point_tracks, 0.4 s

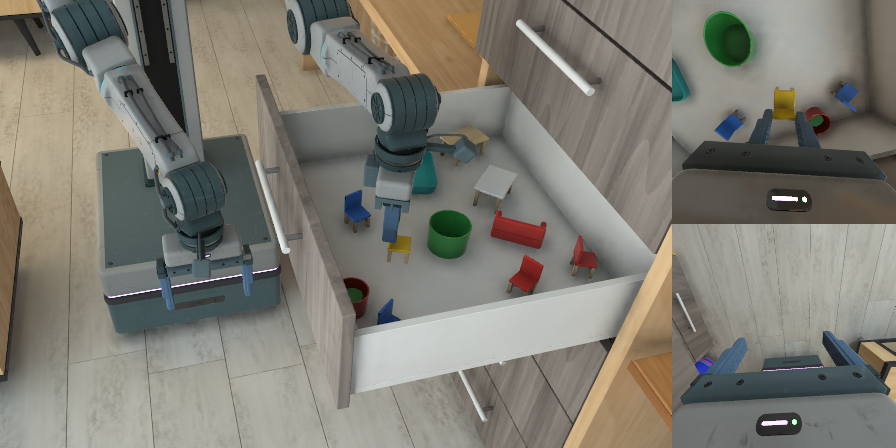R -200 110 1072, -3 74 67, -96 15 -22, 110. L 82 1 1008, -3 74 67, -18 66 -73, 33. Camera 1448, 3 -74 -67
0: (200.5, 237.3, 0.991)
1: (249.1, 285.3, 1.086)
2: (166.3, 299.9, 1.058)
10: (397.8, 158.5, 0.927)
11: (388.5, 235.7, 0.988)
12: (392.8, 212.2, 1.027)

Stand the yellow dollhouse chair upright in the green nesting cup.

0: (200.8, 237.3, 0.991)
1: (249.3, 285.5, 1.086)
2: (166.4, 299.9, 1.058)
10: (448.0, 122.5, 0.960)
11: (434.5, 198.4, 1.022)
12: (438.8, 178.6, 1.058)
